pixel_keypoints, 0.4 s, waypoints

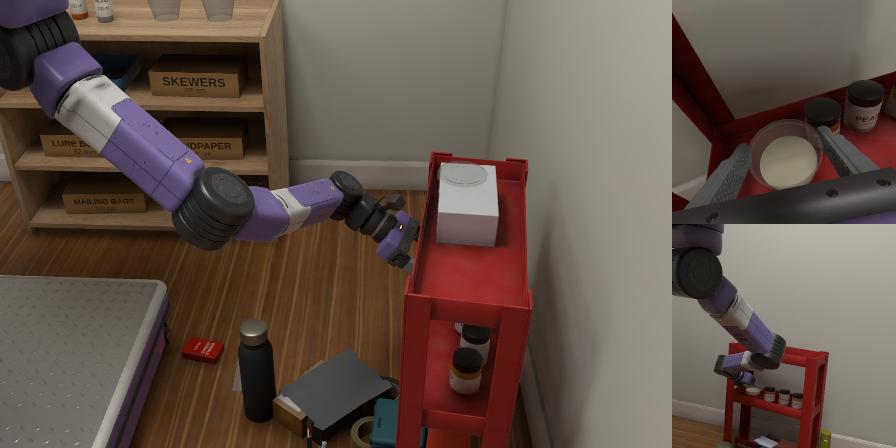R 218 96 1458, 81 58 8, -30 53 -79, 84. Camera 1256, -1 -83 -56

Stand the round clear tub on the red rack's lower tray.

R562544513615574511606618515
